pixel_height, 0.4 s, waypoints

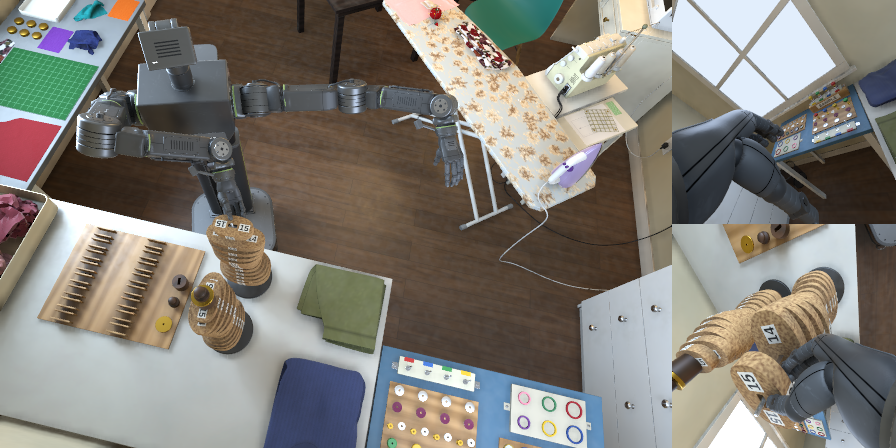R -213 1106 515, 33 -3 -94, -1 100 -4, 17, tips 12 24 104, 18 53 105, 4 53 105, -10 53 102, -24 49 92. L 418 1079 686, 7 95 -29, -23 30 92, 81, tips 13 10 103, 18 -89 104, 3 -90 105, -11 -90 102, -24 -88 86. Base. Camera 1569, 7 90 42, 100 -8 0

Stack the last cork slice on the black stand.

R230219460500500500485t501521493i500488496m499494498r501496498l500501500 L441172490 B500500500
